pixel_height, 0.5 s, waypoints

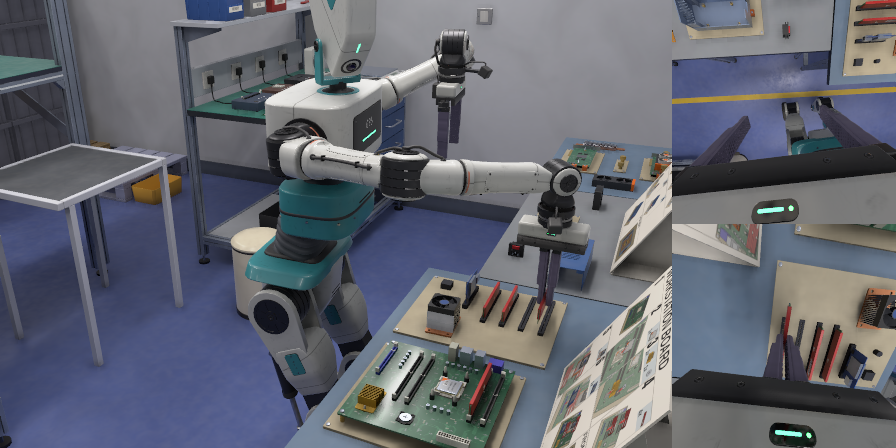R 416 683 1191, 0 100 0, -89 0 45, 5. L 280 497 1651, 0 100 0, -36 0 -93, 128. Base. Camera 756, -1 40 92, 100 2 0

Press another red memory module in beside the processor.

R518326107500500500495 L447145259 B500500500
